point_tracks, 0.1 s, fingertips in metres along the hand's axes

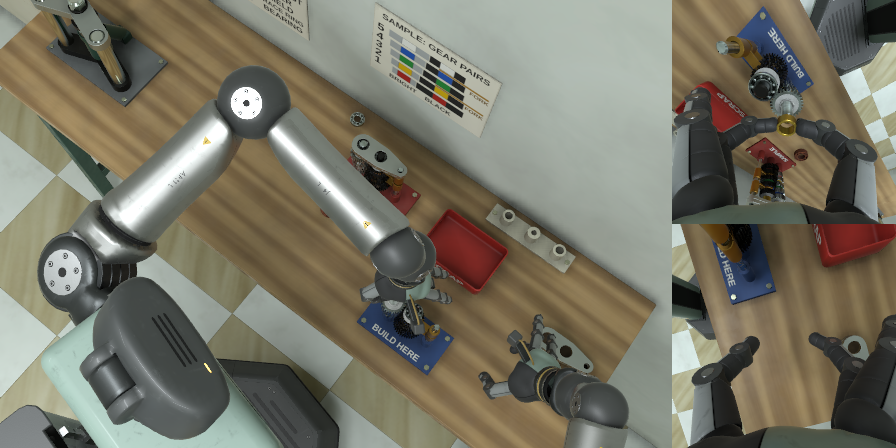R 299 252 1346, -30 -4 95, 77 -61 22, 58, tips 0 -38 145, 23 102 129, 0 37 147, -23 102 129. L 109 126 1324, 0 34 94, -98 16 -6, 16, tips 0 20 128, 23 -86 142, 0 -13 130, -23 -89 140. Base. Camera 1448, 0 -34 -94
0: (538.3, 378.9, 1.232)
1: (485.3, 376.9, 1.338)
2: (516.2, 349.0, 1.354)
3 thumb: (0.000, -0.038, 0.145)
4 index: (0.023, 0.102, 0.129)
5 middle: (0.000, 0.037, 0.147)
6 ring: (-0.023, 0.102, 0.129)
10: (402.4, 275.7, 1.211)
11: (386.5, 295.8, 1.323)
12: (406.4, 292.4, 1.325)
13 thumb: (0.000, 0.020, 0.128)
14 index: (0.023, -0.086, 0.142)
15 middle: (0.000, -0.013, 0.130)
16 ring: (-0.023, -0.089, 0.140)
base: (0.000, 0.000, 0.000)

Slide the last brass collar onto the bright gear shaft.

0: (538.2, 378.8, 1.232)
1: (485.1, 377.1, 1.337)
2: (516.4, 348.9, 1.355)
3 thumb: (0.000, -0.039, 0.145)
5 middle: (0.000, 0.036, 0.147)
6 ring: (-0.023, 0.102, 0.130)
10: (401.4, 277.3, 1.220)
11: (390.0, 296.5, 1.333)
12: (401.6, 294.5, 1.334)
13 thumb: (0.000, 0.011, 0.124)
15 middle: (0.000, 0.002, 0.122)
